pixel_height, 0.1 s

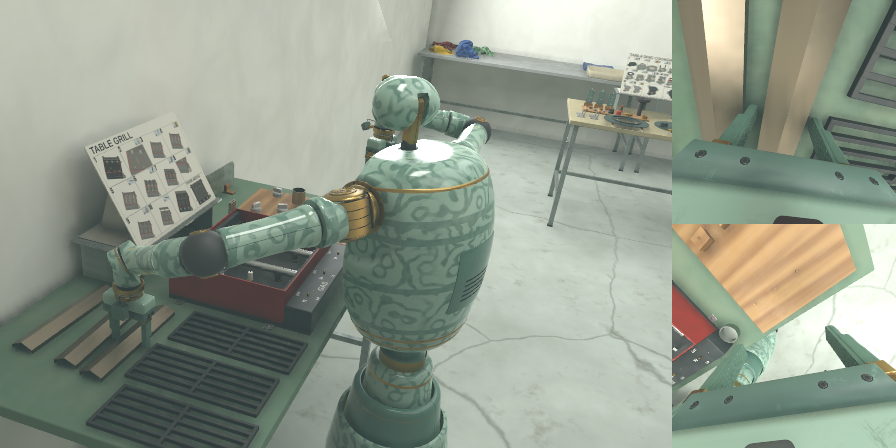R 204 684 1914, -1 100 1, 61 0 79, 110. L -402 910 1227, -1 100 0, 95 1 -32, 72. Base. Camera 925, 4 42 91, 100 -10 0

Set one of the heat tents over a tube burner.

R377171240 L130337015500500500460 B500500500
